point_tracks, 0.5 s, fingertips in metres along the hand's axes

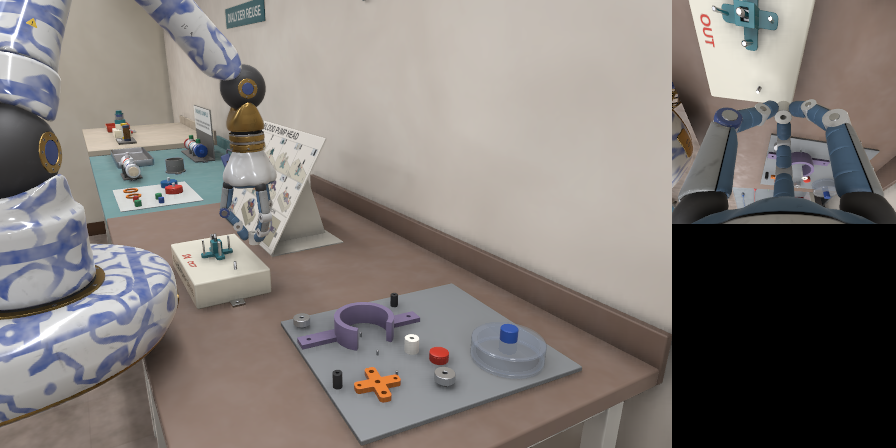R -147 14 908, 2 95 31, 99 -5 9, 15, tips 0 -16 146, 13 8 147, -14 8 146. Base. Camera 411, -2 -95 -31
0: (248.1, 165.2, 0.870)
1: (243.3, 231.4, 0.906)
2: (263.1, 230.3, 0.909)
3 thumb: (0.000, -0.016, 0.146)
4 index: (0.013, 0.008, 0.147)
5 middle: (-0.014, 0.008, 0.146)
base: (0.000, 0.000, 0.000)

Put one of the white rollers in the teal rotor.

0: (210.8, 161.2, 0.901)
1: (211.2, 224.9, 0.939)
2: (222.2, 224.9, 0.938)
3 thumb: (0.000, -0.010, 0.145)
4 index: (0.007, 0.002, 0.144)
5 middle: (-0.010, 0.005, 0.144)
